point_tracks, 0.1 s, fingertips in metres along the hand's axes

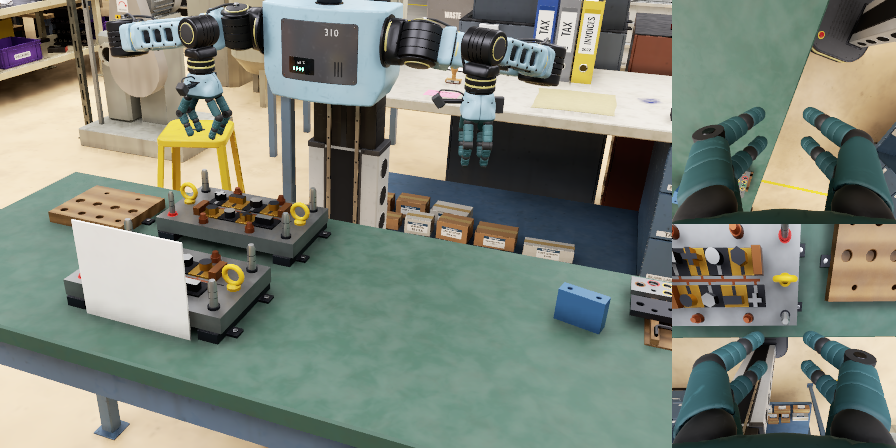R -299 -216 1599, -2 90 43, -93 -17 33, 40, tips 19 -28 131, 19 28 131, -19 27 131, -19 -27 131. L 279 -139 1420, -1 90 44, 7 -44 90, 38, tips 19 27 131, 19 -27 131, -19 -27 131, -19 28 131. Base. Camera 717, 1 -90 -44
0: (200.9, 76.8, 1.548)
1: (215.6, 130.5, 1.590)
2: (193.0, 127.2, 1.609)
3 thumb: (0.019, -0.028, 0.131)
4 index: (0.019, 0.028, 0.131)
5 middle: (-0.019, 0.027, 0.131)
6 ring: (-0.019, -0.027, 0.131)
10: (477.8, 96.9, 1.368)
11: (470.5, 149.6, 1.446)
12: (473.5, 159.7, 1.394)
13 thumb: (0.019, 0.027, 0.131)
14 index: (0.019, -0.027, 0.131)
15 middle: (-0.019, -0.027, 0.131)
16 ring: (-0.019, 0.028, 0.131)
base: (0.000, 0.000, 0.000)

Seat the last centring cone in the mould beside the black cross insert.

0: (173.1, 72.8, 1.558)
1: (188.4, 126.2, 1.601)
2: (166.2, 122.7, 1.620)
5 middle: (-0.019, 0.028, 0.131)
10: (477.3, 96.6, 1.368)
11: (470.1, 149.4, 1.447)
12: (473.1, 159.5, 1.395)
14 index: (0.019, -0.028, 0.131)
16 ring: (-0.019, 0.027, 0.131)
